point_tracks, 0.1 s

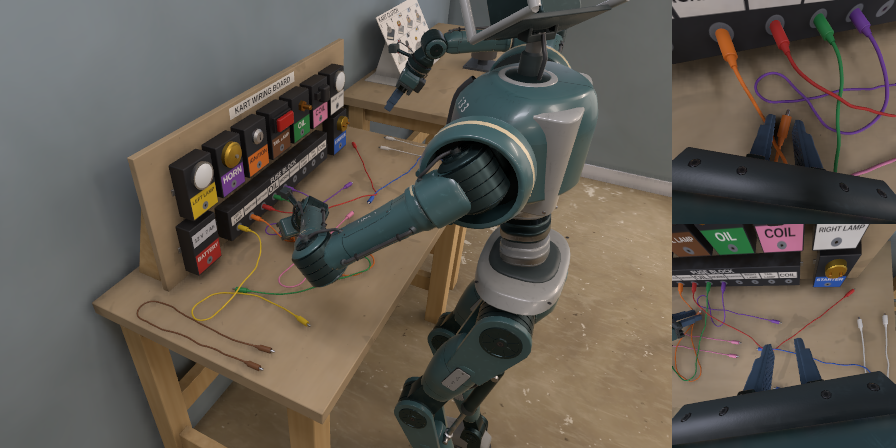R 158 -349 1500, -49 62 61, 25 -57 78, 28. L -125 26 1426, -34 27 90, 87 -29 41, 24. Base. Camera 882, -1 -81 -59
0: (413.5, 69.8, 1.426)
1: (388.0, 106.2, 1.481)
2: (390.7, 99.8, 1.518)
10: (301.9, 220.5, 1.318)
11: (297.0, 230.0, 1.435)
12: (282.6, 234.7, 1.417)
base: (0.000, 0.000, 0.000)

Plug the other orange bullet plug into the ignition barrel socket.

0: (413.4, 69.8, 1.426)
1: (388.0, 106.2, 1.481)
2: (390.7, 99.8, 1.518)
10: (302.5, 221.5, 1.319)
11: (297.8, 231.2, 1.436)
12: (283.6, 235.9, 1.419)
